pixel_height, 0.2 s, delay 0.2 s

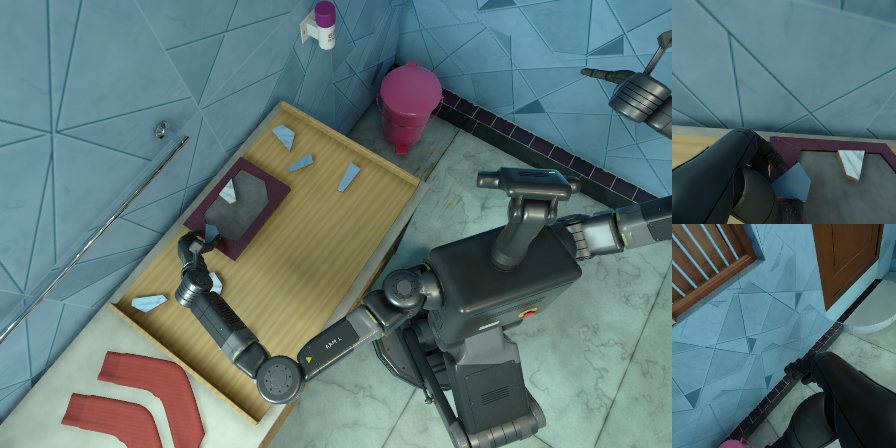R 608 736 617, -19 59 78, 96 29 2, 96, tips 15 -12 123, 21 106 124, 4 106 125, -13 107 122, -28 104 102. L -397 1036 334, 32 69 65, 92 -7 -39, 20, tips 15 -21 124, 15 -68 125, 7 -44 65, -10 -43 57, -21 -41 53. Base. Camera 1103, -3 94 33, 100 3 0

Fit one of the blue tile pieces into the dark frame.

R606075368500500500500 L213232069498538500484t500493499i501507498m500500500r500500500l501500500 B500500500
